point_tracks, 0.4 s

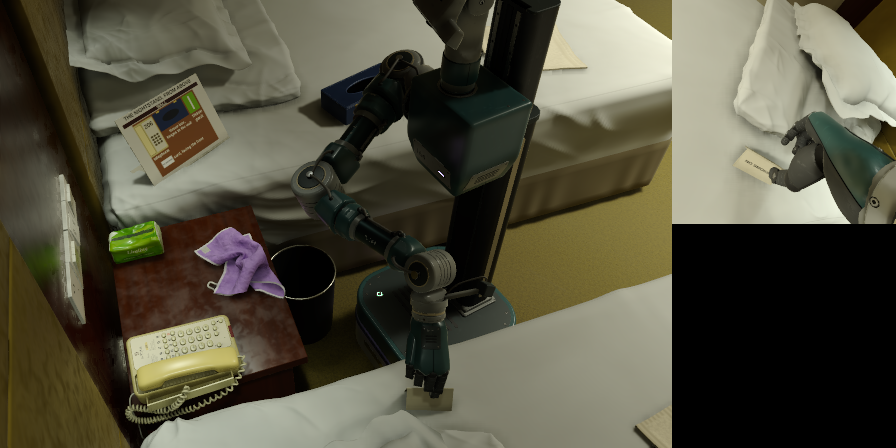R 181 293 1171, 1 69 72, -2 72 -69, 25, tips 15 19 125, 15 74 126, 6 44 74, -10 40 66, -21 39 59. Base. Camera 1212, -1 -69 -72
0: (438.2, 343.4, 1.084)
1: (430.0, 367.9, 1.187)
2: (432.0, 389.2, 1.156)
3: (0.015, 0.019, 0.125)
4: (0.015, 0.074, 0.126)
5: (0.006, 0.044, 0.074)
6: (-0.010, 0.040, 0.066)
7: (-0.021, 0.039, 0.059)
base: (0.000, 0.000, 0.000)

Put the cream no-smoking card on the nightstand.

0: (437.4, 344.8, 1.090)
1: (429.6, 369.4, 1.192)
2: (431.5, 390.5, 1.161)
3: (0.015, 0.021, 0.125)
4: (0.015, 0.073, 0.126)
5: (0.006, 0.044, 0.075)
6: (-0.010, 0.040, 0.067)
7: (-0.021, 0.039, 0.060)
